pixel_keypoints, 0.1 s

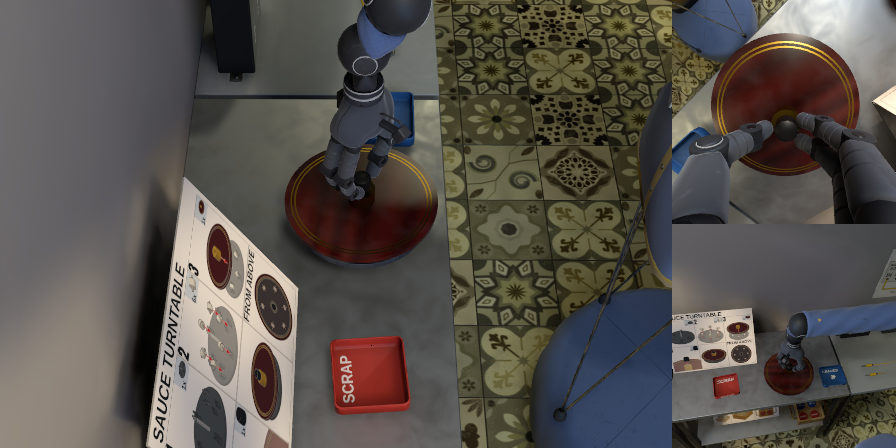R 41 -77 1785, 0 65 76, -70 55 -46, 29, tips 0 -26 177, 15 25 178, -15 25 178. Base. Camera 1422, -1 -64 -77

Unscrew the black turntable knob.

R527346499537417497515434501t500505500i500499500m500496500 B500500500
